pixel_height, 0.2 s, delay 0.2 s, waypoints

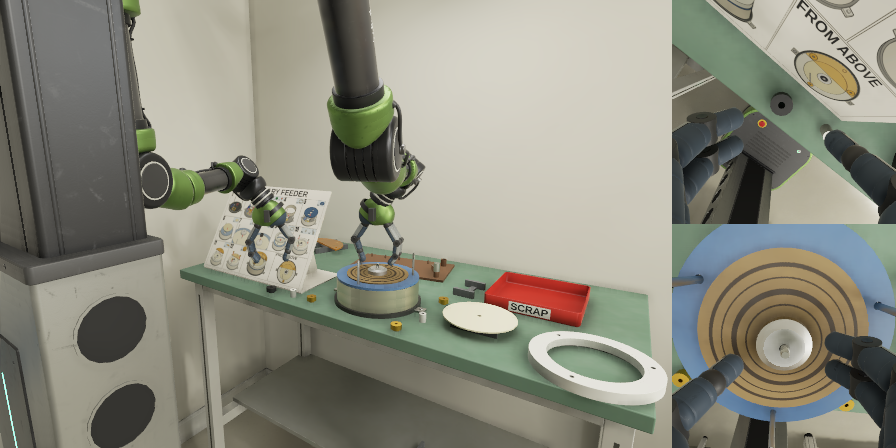R 103 292 985, 2 100 -1, 92 -3 -39, 61, tips 0 -40 145, 12 38 146, -12 38 147. L -180 306 1052, 0 100 0, 100 0 0, 60, tips 0 39 146, 12 -38 147, -12 -38 147. Base. Camera 409, 0 20 98, 100 1 0

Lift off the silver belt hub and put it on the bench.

R376265093500500500499t500500500i500500501m500500500 L270255102500500500501t500500500i500500500m500500500 B500500500
